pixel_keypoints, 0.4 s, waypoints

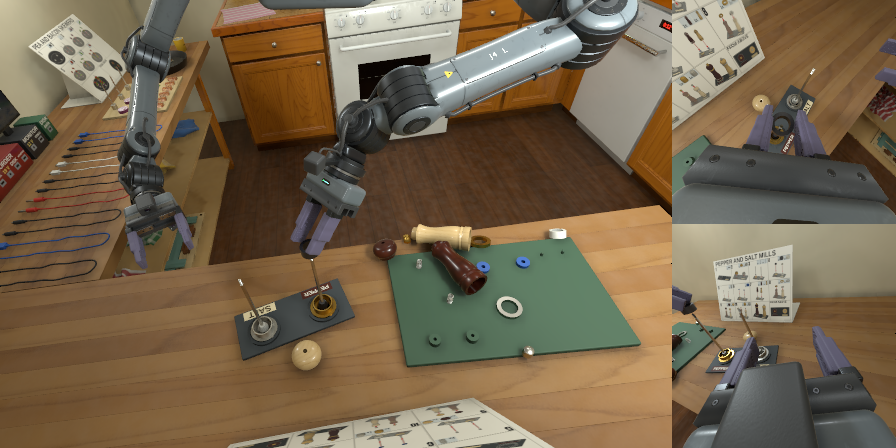R -327 50 700, 47 72 -52, -88 40 -25, 78. L -49 29 625, -45 87 22, -67 -48 57, 32. Base. Camera 686, -11 -69 -71

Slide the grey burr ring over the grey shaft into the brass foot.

R316473500354522500303554500 L508507639477583618483591649 B500500500
